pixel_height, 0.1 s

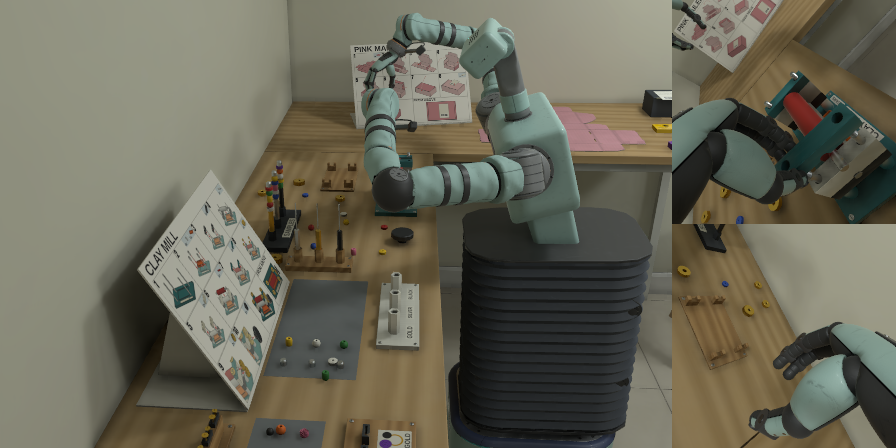R 122 556 2093, 0 100 0, -94 0 -33, 42, tips 13 12 105, 20 67 105, 5 66 106. L 115 640 1718, 0 100 0, -10 0 -99, 12, tips 12 -27 104, 19 -52 105, 6 -52 105. Base. Camera 783, -1 43 90, 100 2 0

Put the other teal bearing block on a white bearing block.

R380090227500500500501t500499500i500501500m500500500 L386161141501499500489t503473488i498514494m498515493 B500500500
